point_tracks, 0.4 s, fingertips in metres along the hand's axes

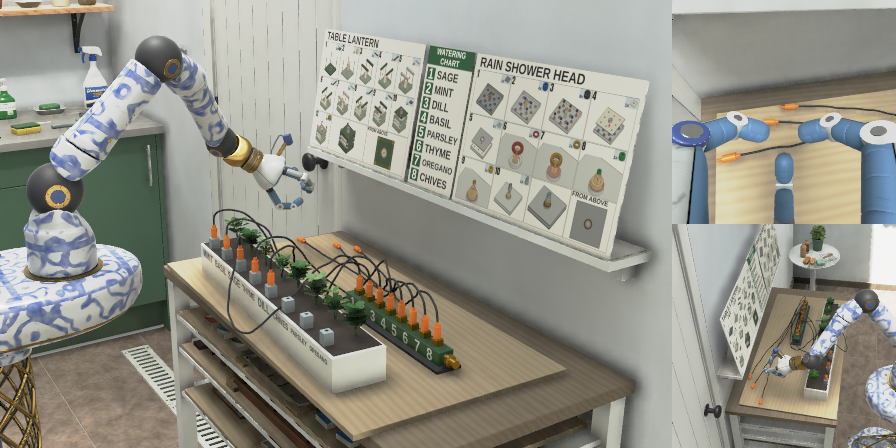R -71 -74 2168, 80 48 36, -1 60 -80, 30, tips 0 -23 133, 20 11 132, -20 12 133. Base. Camera 1623, 0 -95 -31
0: (265.9, 168.5, 2.125)
1: (306.5, 187.3, 2.188)
2: (305.8, 199.0, 2.148)
3 thumb: (0.000, -0.023, 0.133)
4 index: (0.020, 0.011, 0.132)
5 middle: (-0.020, 0.012, 0.133)
base: (0.000, 0.000, 0.000)

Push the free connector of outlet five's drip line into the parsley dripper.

0: (273.9, 171.8, 2.167)
1: (309.4, 198.9, 2.225)
2: (303.8, 210.9, 2.188)
3 thumb: (0.000, -0.024, 0.133)
4 index: (0.020, 0.012, 0.133)
5 middle: (-0.020, 0.011, 0.133)
